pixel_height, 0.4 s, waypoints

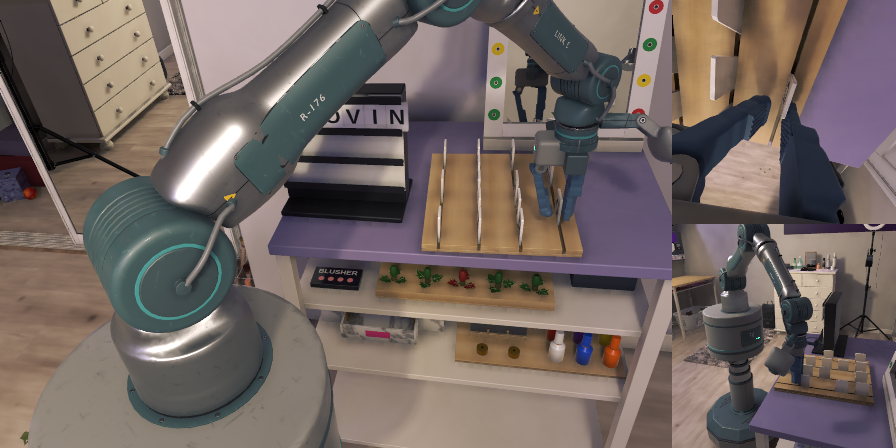R 341 593 804, 0 100 0, 98 0 -19, 18. Camera 638, -6 58 81, 99 11 0

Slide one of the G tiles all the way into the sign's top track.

R561210043500500500482
